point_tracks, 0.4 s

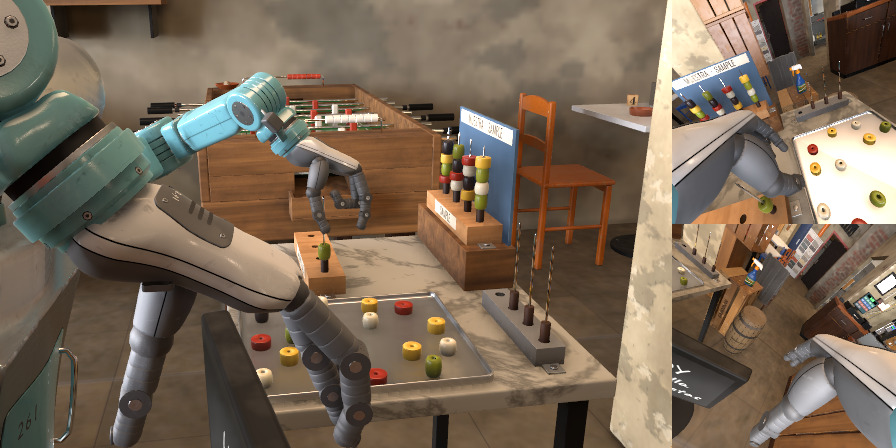R -54 106 370, 1 95 31, 100 -4 9, 96, tips 15 -12 123, 21 106 124, 4 106 125. L 11 -2 1018, 13 99 -5, -94 11 -31, 26, tips 15 -18 124, 15 -75 125, 7 -44 74. Base. Camera 447, -1 -95 -31
0: (222.3, 207.2, 0.333)
1: (127.3, 424.4, 0.366)
2: (341.3, 411.1, 0.375)
3: (0.015, -0.012, 0.123)
4: (0.021, 0.106, 0.124)
5: (0.004, 0.106, 0.125)
10: (331.8, 142.9, 1.023)
11: (327.7, 223.3, 1.011)
12: (356.5, 220.0, 1.025)
13: (0.015, -0.018, 0.124)
14: (0.015, -0.075, 0.125)
15: (0.007, -0.044, 0.074)
base: (0.000, 0.000, 0.000)

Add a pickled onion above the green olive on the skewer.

0: (223.3, 208.3, 0.333)
1: (128.0, 425.3, 0.366)
2: (342.0, 412.1, 0.375)
10: (351.2, 193.8, 0.985)
11: (347.2, 278.0, 0.972)
12: (377.1, 273.7, 0.987)
15: (0.006, -0.044, 0.074)
